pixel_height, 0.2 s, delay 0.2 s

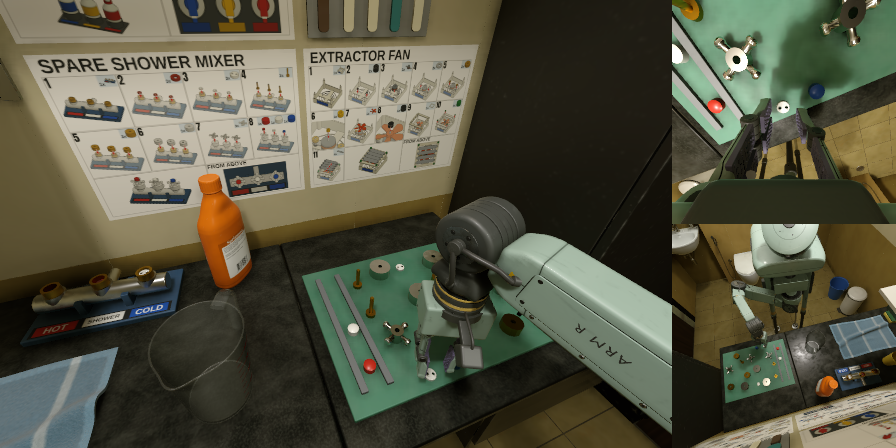R 157 434 257, 0 100 0, 99 0 -10, 31. Base. Head -13 34. Camera 489, 0 57 83, 100 0 0

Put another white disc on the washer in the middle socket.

R434361048500500500500 B500500500 E501500
